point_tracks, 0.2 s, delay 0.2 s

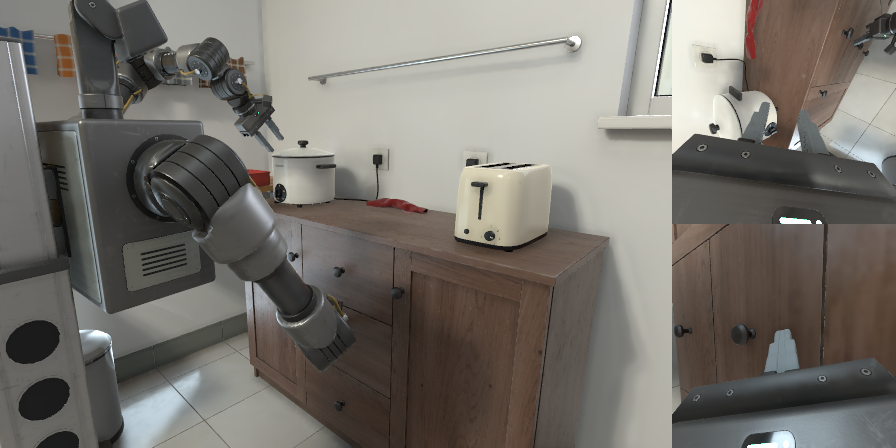R 13 304 1259, 29 25 92, 14 -96 22, 0. L -184 -244 1192, 49 61 62, -53 78 -34, 40. Base. Camera 1080, -1 -97 -23
0: (327.6, 318.2, 1.148)
1: (338.8, 322.7, 1.257)
2: (339.7, 316.2, 1.261)
10: (248.4, 109.8, 1.117)
11: (267.6, 148.5, 1.182)
12: (279.2, 134.4, 1.202)
base: (0.000, 0.000, 0.000)

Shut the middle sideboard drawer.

0: (327.9, 318.4, 1.149)
1: (339.1, 323.0, 1.257)
2: (339.9, 316.5, 1.262)
10: (248.7, 109.9, 1.118)
11: (267.8, 148.7, 1.182)
12: (279.5, 134.6, 1.203)
